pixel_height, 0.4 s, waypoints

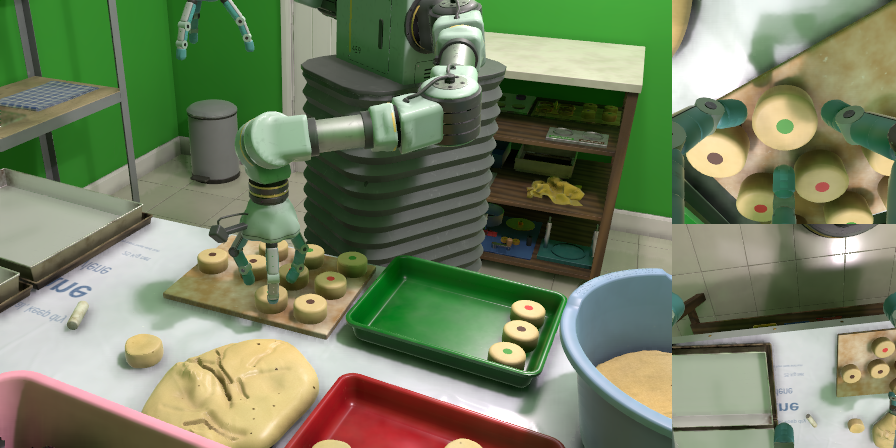R -250 315 1410, 0 100 0, 51 0 -86, 142, tips 0 -82 147, 71 41 147, -71 41 147. L -95 592 965, 0 100 0, -93 0 37, 60, tips 0 38 146, 33 -19 147, -33 -19 147. Base. Camera 649, 1 45 89, 100 -2 0

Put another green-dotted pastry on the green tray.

R207044333500500500500 L271293033500500500472t500490500i492504500m508504500 B500500500
